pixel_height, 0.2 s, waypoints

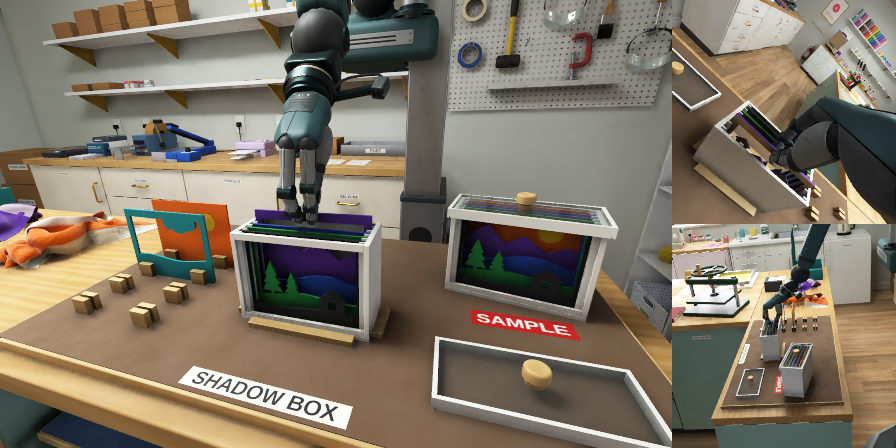R -35 114 364, -2 100 -8, -25 -8 -97, 0, tips 15 40 125, 21 55 126, 4 54 126. Base. Camera 263, -1 34 94, 100 3 0

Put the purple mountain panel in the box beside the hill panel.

R308210149500500500507t500496500i500505500m500505500 B499500500
